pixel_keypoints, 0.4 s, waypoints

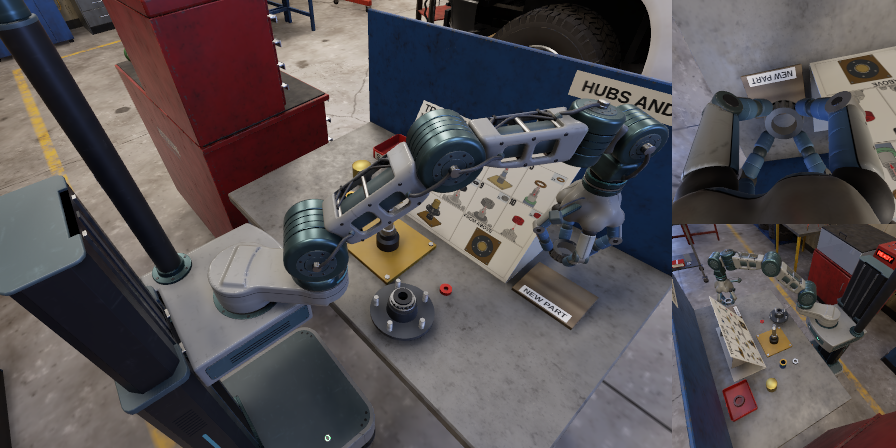R 470 47 743, 9 70 70, 30 -69 66, 48, tips 0 -34 156, 34 0 157, 0 33 157, -33 0 157. Base. Camera 742, -8 -71 -70

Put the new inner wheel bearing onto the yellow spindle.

R724411463704500473702472462t500513495i479500491m500479491r521500491 B500500500
